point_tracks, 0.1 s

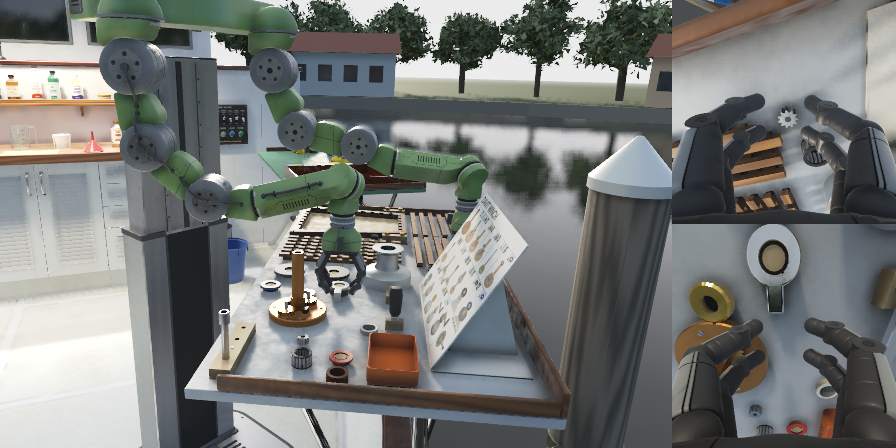R 11 149 1263, -3 96 28, 100 5 -8, 40, tips 18 -28 146, 18 28 146, -18 29 146, -18 -29 147. L 355 105 1482, -2 96 27, -40 24 -88, 38, tips 18 27 147, 18 -27 147, -18 -27 146, -18 27 146. Base. Camera 549, 2 -96 -28
0: (341.0, 237.2, 1.230)
1: (327.1, 283.9, 1.265)
2: (351.9, 285.4, 1.261)
3: (0.018, -0.028, 0.146)
4: (0.018, 0.028, 0.146)
5: (-0.018, 0.029, 0.146)
6: (-0.018, -0.029, 0.147)
10: (464.3, 219.2, 1.449)
11: (458.4, 263.3, 1.456)
12: (462.3, 257.0, 1.507)
13: (0.018, 0.027, 0.147)
14: (0.018, -0.027, 0.147)
15: (-0.018, -0.027, 0.146)
16: (-0.018, 0.027, 0.146)
base: (0.000, 0.000, 0.000)

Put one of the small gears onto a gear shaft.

0: (341.9, 245.1, 1.175)
1: (328.4, 294.6, 1.206)
2: (352.8, 294.2, 1.211)
3: (0.018, -0.027, 0.146)
4: (0.018, 0.028, 0.147)
5: (-0.018, 0.029, 0.147)
6: (-0.018, -0.028, 0.147)
10: (464.3, 219.2, 1.448)
11: (458.4, 263.3, 1.455)
12: (462.3, 257.0, 1.507)
13: (0.018, 0.027, 0.146)
14: (0.018, -0.027, 0.146)
